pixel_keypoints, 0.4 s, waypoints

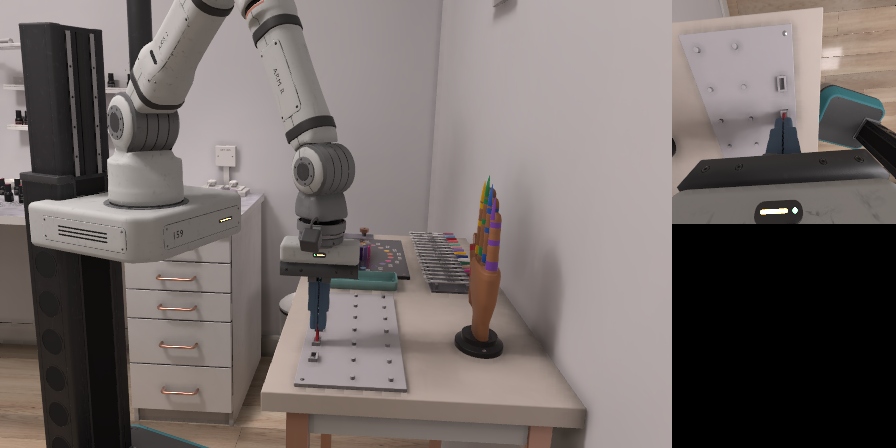R -26 141 840, -4 97 23, -100 -5 4, 1. Base. Camera 361, 3 -97 -22

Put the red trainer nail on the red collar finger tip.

R498481507500598506489598506 B500500500
